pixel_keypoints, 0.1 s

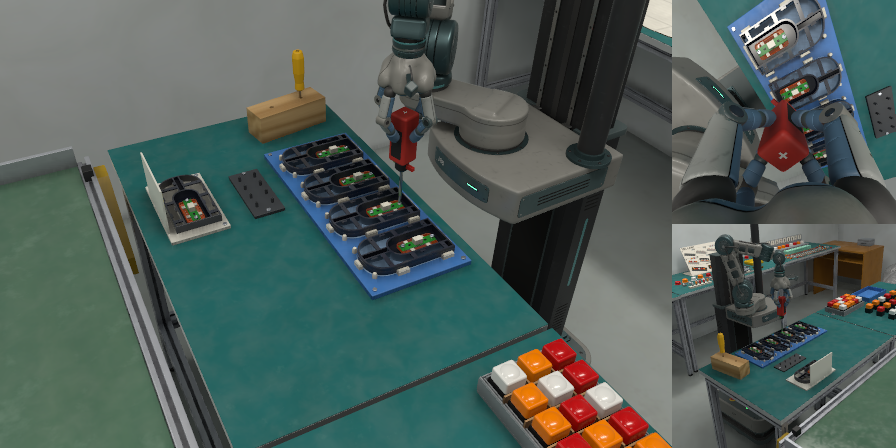R 132 -185 1304, 1 79 62, -69 -44 57, 36, tips 0 -27 156, 26 0 157, 0 27 156, -28 0 156. Base. Camera 1675, -1 -78 -62

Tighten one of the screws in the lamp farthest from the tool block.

R570269497575359501559349493t500521490i465492479m502473486r533491481 B500500500
